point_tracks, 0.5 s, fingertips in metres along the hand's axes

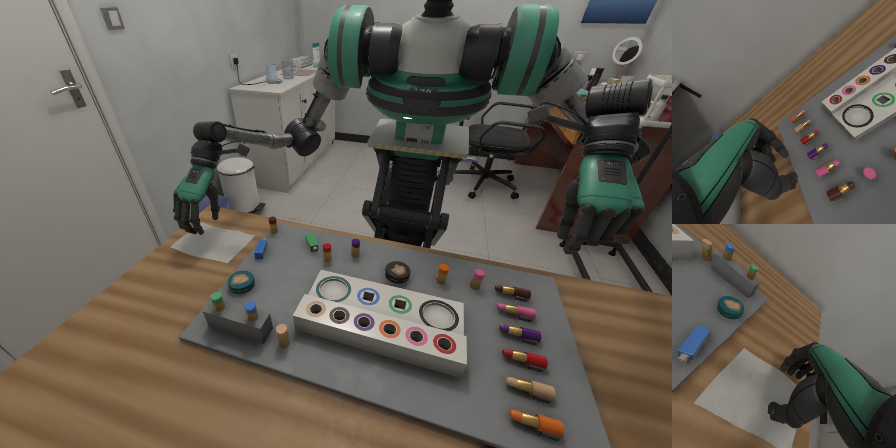R -326 -6 771, 0 82 58, -31 55 -77, 50, tips 15 16 124, 21 81 125, 4 83 125, -12 84 122, -27 86 109. L 379 27 499, 1 81 59, 31 -56 76, 14, tips 15 -25 124, 16 -64 125, 6 -44 74, -10 -40 66, -21 -39 59. Base. Camera 1292, 0 -81 -59
0: (193.4, 178.0, 0.701)
1: (214.8, 213.5, 0.798)
2: (197.0, 228.6, 0.743)
3 thumb: (0.015, 0.016, 0.124)
4 index: (0.021, 0.081, 0.125)
5 middle: (0.004, 0.083, 0.125)
6 ring: (-0.012, 0.084, 0.122)
7 little: (-0.027, 0.086, 0.109)
10: (604.4, 173.1, 0.428)
11: (563.8, 233.1, 0.512)
12: (569.4, 245.6, 0.486)
13 thumb: (0.015, -0.025, 0.124)
14 index: (0.016, -0.064, 0.125)
15 middle: (0.006, -0.044, 0.074)
16 ring: (-0.010, -0.040, 0.066)
17 little: (-0.021, -0.039, 0.059)
base: (0.000, 0.000, 0.000)

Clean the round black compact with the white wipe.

0: (194.9, 182.7, 0.708)
1: (216.8, 216.6, 0.808)
2: (197.2, 233.5, 0.748)
3 thumb: (0.015, 0.010, 0.124)
4 index: (0.021, 0.084, 0.125)
5 middle: (0.004, 0.084, 0.125)
7 little: (-0.027, 0.085, 0.109)
10: (604.4, 173.1, 0.428)
11: (563.7, 233.0, 0.512)
12: (569.4, 245.8, 0.486)
13 thumb: (0.015, -0.026, 0.124)
14 index: (0.016, -0.067, 0.125)
15 middle: (0.006, -0.044, 0.075)
16 ring: (-0.010, -0.041, 0.066)
17 little: (-0.021, -0.040, 0.059)
